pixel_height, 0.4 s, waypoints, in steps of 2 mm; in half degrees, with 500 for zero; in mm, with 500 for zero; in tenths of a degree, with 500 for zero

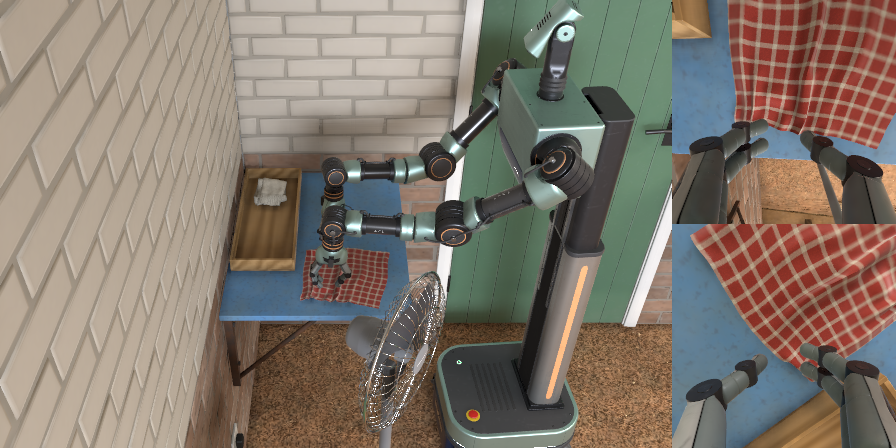R -18 1434 1721, -1 100 -7, -61 -6 -79, 35, tips 0 -27 146, 12 25 146, -12 26 147. L -30 1434 1514, -7 100 6, 100 8 -5, 34, tips 0 26 145, 12 -25 147, -12 -25 146. Base. Camera 2322, 0 63 78, 100 1 0

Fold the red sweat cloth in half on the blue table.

R339238440494555497499t500500500i500500500m500500500 L332282440505503497499t500499500i500500500m500500500 B500500500
